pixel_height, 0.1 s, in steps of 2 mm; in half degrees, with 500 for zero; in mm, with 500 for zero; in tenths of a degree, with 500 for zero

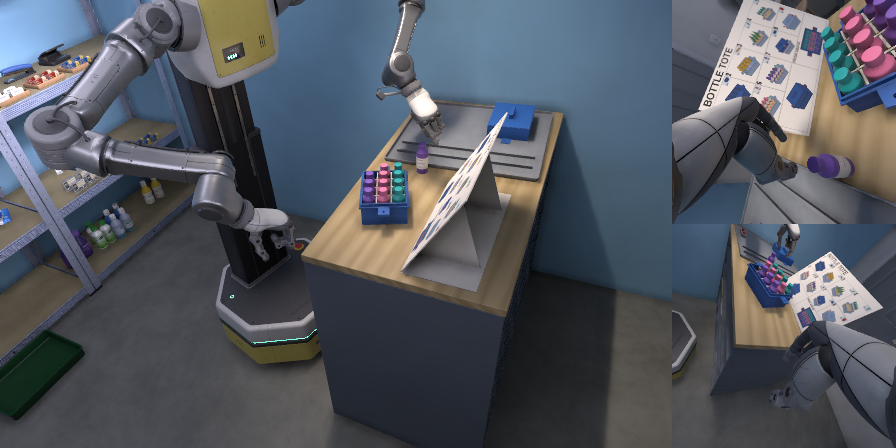R -218 743 853, 0 100 0, 89 0 46, 31, tips 13 18 134, 16 83 135, 7 47 80, -11 44 71. L 217 744 1320, 31 94 12, -34 0 94, 23, tips 14 -23 134, 16 -77 135, 7 -47 80, -11 -43 71. Base. Camera 1700, -7 62 78, 99 11 0

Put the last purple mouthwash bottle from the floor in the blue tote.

R277248479500500500500t500500500m500500500r500500500 L425134479493500518493t501492499i501507499m500500500r500500499 B500500500
